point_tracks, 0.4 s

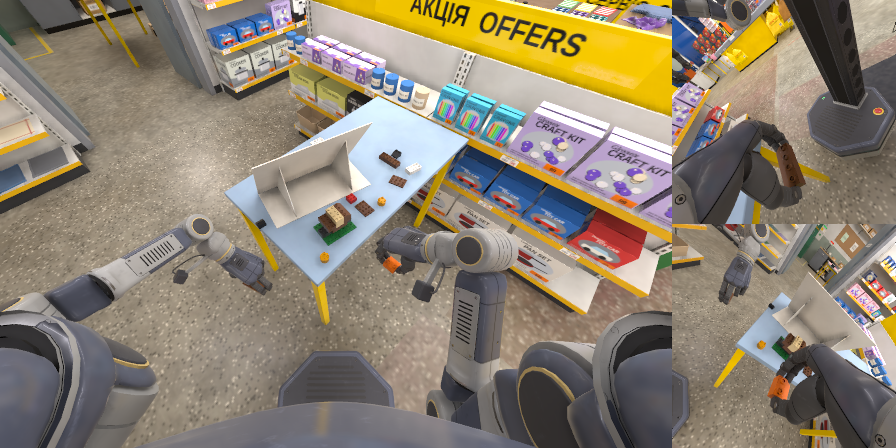R 134 95 581, 1 55 84, -70 -59 39, 27, tips 15 27 125, 24 68 125, 6 69 125, -10 43 56, -22 42 51. L -243 180 725, 2 55 84, -91 -34 25, 59, tips 14 -9 124, 24 -82 125, 6 -83 125, -10 -43 56, -22 -42 51. Base. Head 0 56. Camera 1513, -1 -55 -83
0: (402.8, 237.5, 0.481)
1: (399.2, 269.2, 0.572)
2: (383.7, 256.4, 0.590)
3: (0.015, 0.027, 0.125)
4: (0.024, 0.068, 0.125)
5: (0.006, 0.069, 0.125)
6: (-0.010, 0.043, 0.056)
7: (-0.022, 0.042, 0.051)
10: (239.4, 267.4, 0.625)
11: (242.6, 278.1, 0.735)
12: (264.4, 288.8, 0.715)
13: (0.014, -0.009, 0.124)
14: (0.024, -0.082, 0.125)
15: (0.006, -0.083, 0.125)
16: (-0.010, -0.043, 0.056)
17: (-0.022, -0.042, 0.051)
base: (0.000, 0.000, 0.000)
head: (0.001, 0.977)

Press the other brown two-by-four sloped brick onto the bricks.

0: (402.3, 236.0, 0.484)
1: (396.3, 265.8, 0.578)
2: (385.8, 257.1, 0.590)
3: (0.016, 0.043, 0.120)
4: (0.023, 0.060, 0.123)
5: (0.006, 0.062, 0.122)
6: (-0.011, 0.043, 0.056)
7: (-0.021, 0.041, 0.051)
10: (240.0, 266.3, 0.628)
11: (245.1, 278.2, 0.736)
12: (262.7, 286.8, 0.720)
13: (0.016, -0.027, 0.122)
14: (0.023, -0.073, 0.125)
15: (0.006, -0.075, 0.124)
16: (-0.011, -0.043, 0.055)
base: (0.002, -0.002, 0.002)
